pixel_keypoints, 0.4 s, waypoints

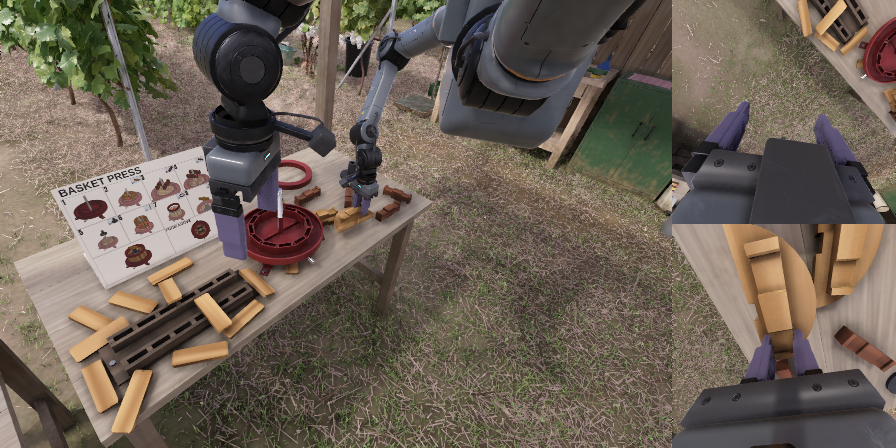R 90 -56 1261, -8 77 63, -63 -53 56, 28. L -112 0 467, -8 77 64, 23 -61 76, 94. Base. Camera 1610, 8 -77 -63

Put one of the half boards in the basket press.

R506399510505445516502441504 L408376500 B500500500
